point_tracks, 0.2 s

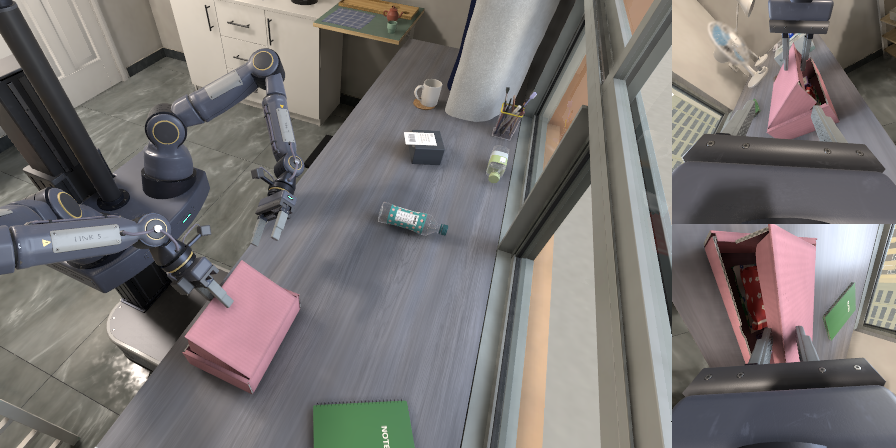R -261 177 847, 53 73 44, 74 -15 -65, 32. L -179 35 937, -21 86 -46, -70 19 68, 80. Base. Camera 891, 4 -66 -75
0: (183.8, 264.9, 0.794)
1: (214.9, 300.6, 0.863)
2: (227.3, 300.3, 0.830)
10: (277.6, 197.6, 0.992)
11: (253.3, 240.2, 0.971)
12: (276.0, 233.5, 0.902)
base: (0.000, 0.000, 0.000)

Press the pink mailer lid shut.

0: (180.3, 269.6, 0.820)
1: (214.8, 304.2, 0.880)
2: (224.6, 302.5, 0.846)
10: (277.6, 197.8, 0.992)
11: (253.3, 240.4, 0.970)
12: (276.0, 233.7, 0.902)
